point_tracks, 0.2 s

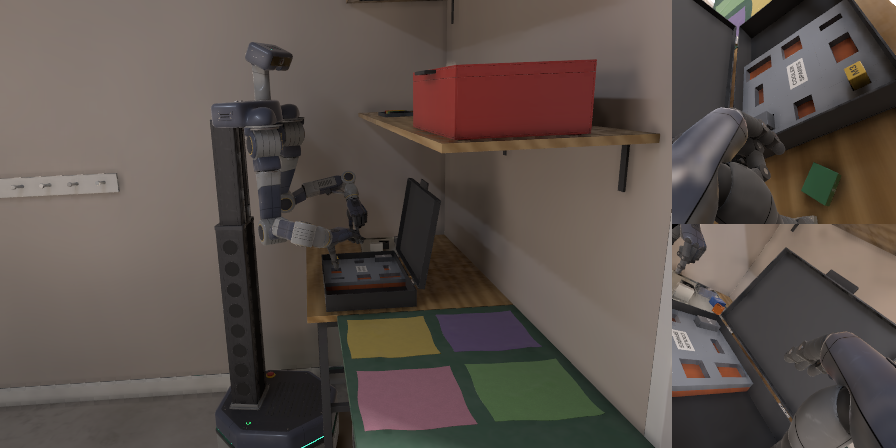R 32 96 1724, 38 71 60, 53 -69 49, 96, tips 15 -12 123, 21 106 124, 4 106 125, -13 107 122, -28 104 102. L 80 31 2268, 4 97 24, -29 -22 93, 45, tips 15 -6 124, 15 -87 126, 6 -44 74, -10 -40 66, -21 -39 59. Base. Camera 721, -4 -97 -25
0: (330.7, 226.4, 1.653)
1: (335.3, 264.7, 1.696)
2: (353.6, 239.5, 1.752)
3: (0.015, -0.012, 0.123)
4: (0.021, 0.106, 0.124)
5: (0.004, 0.106, 0.125)
6: (-0.013, 0.107, 0.122)
7: (-0.028, 0.104, 0.102)
10: (352.5, 203.2, 2.239)
11: (351.0, 228.5, 2.298)
12: (355.8, 231.9, 2.238)
13: (0.015, -0.006, 0.124)
14: (0.015, -0.087, 0.126)
15: (0.006, -0.044, 0.074)
16: (-0.010, -0.040, 0.066)
17: (-0.021, -0.039, 0.059)
base: (0.000, 0.000, 0.000)

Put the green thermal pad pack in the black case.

0: (330.7, 226.4, 1.652)
1: (335.3, 264.8, 1.696)
2: (353.6, 239.5, 1.752)
10: (353.0, 202.8, 2.255)
11: (351.5, 227.7, 2.315)
12: (356.6, 231.2, 2.255)
17: (-0.021, -0.039, 0.060)
